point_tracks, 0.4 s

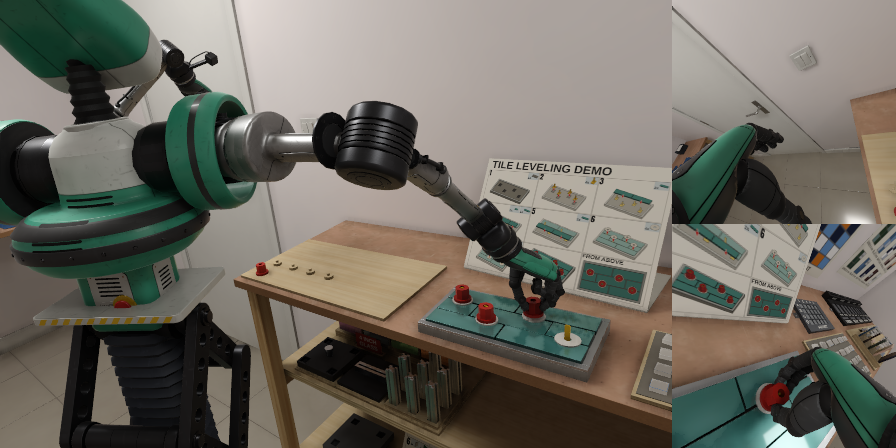R 390 157 906, 13 93 34, 99 -11 -8, 18, tips 14 30 124, 24 65 125, 6 61 123, -10 43 56, -22 42 51. L -361 -287 1321, 14 93 33, -18 35 -92, 96, tips 15 12 123, 21 -106 124, 4 -106 125, -13 -107 122, -28 -104 102. Base. Camera 1412, -13 -93 -33
0: (533.8, 246.9, 0.866)
1: (523.0, 303.5, 0.908)
2: (542.9, 301.6, 0.905)
3: (0.014, 0.030, 0.124)
4: (0.024, 0.065, 0.125)
5: (0.006, 0.061, 0.123)
6: (-0.010, 0.043, 0.056)
7: (-0.022, 0.042, 0.051)
10: (199.6, 79.9, 1.282)
11: (200.2, 126.3, 1.268)
12: (217.6, 120.3, 1.375)
13: (0.015, 0.012, 0.123)
14: (0.021, -0.106, 0.124)
15: (0.004, -0.106, 0.125)
16: (-0.013, -0.107, 0.122)
17: (-0.028, -0.104, 0.102)
base: (0.000, 0.000, 0.000)

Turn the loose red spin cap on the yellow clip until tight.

0: (532.1, 246.9, 0.870)
1: (526.0, 300.4, 0.919)
2: (536.8, 304.4, 0.901)
3: (0.020, 0.048, 0.118)
4: (0.022, 0.053, 0.122)
5: (0.006, 0.057, 0.122)
6: (-0.010, 0.042, 0.056)
7: (-0.021, 0.042, 0.051)
10: (199.9, 80.0, 1.283)
11: (200.5, 126.3, 1.269)
12: (217.8, 120.4, 1.376)
